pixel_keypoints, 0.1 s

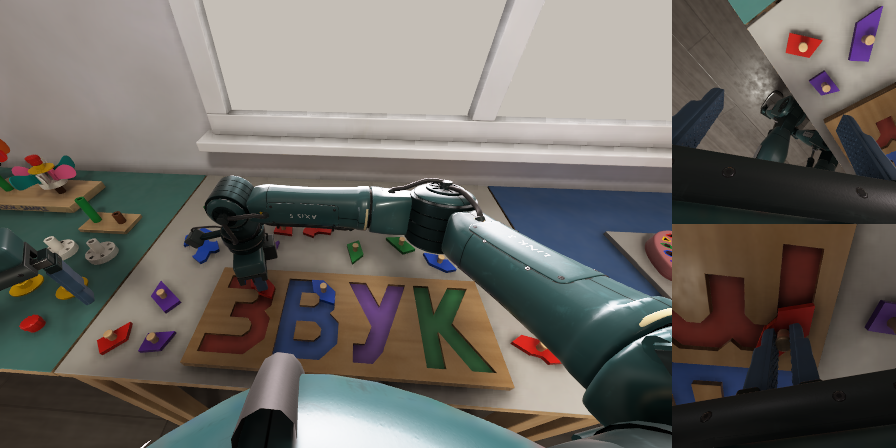R -154 117 530, 1 72 69, -26 -67 70, 13. L -398 125 332, 0 73 68, 77 -43 47, 110. Base. Camera 489, 0 -73 -69

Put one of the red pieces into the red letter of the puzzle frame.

R412529510425592517426580500 B500500500
